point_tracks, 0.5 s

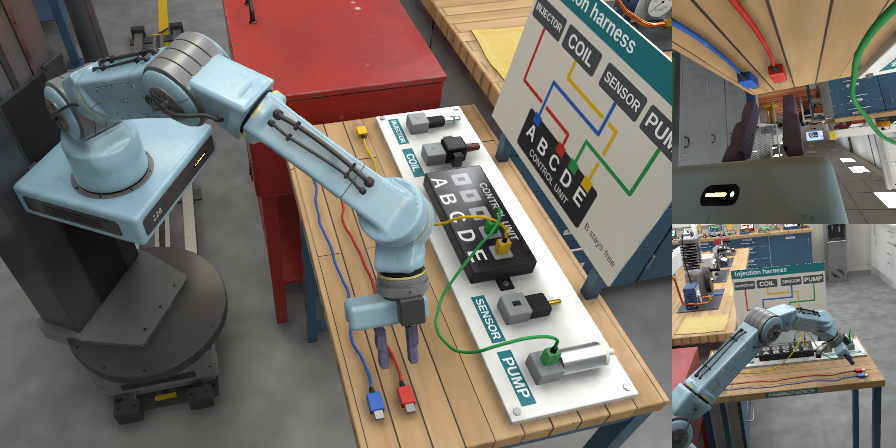R 98 176 767, 11 97 23, 98 -14 14, 29. Base. Camera 744, 1 -68 -73
0: (400.1, 268.5, 0.740)
1: (389.8, 355.9, 0.764)
2: (424.7, 349.6, 0.770)
base: (0.000, 0.000, 0.000)

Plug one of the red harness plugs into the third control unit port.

0: (397.6, 278.8, 0.750)
1: (387.7, 364.8, 0.773)
2: (422.1, 358.5, 0.780)
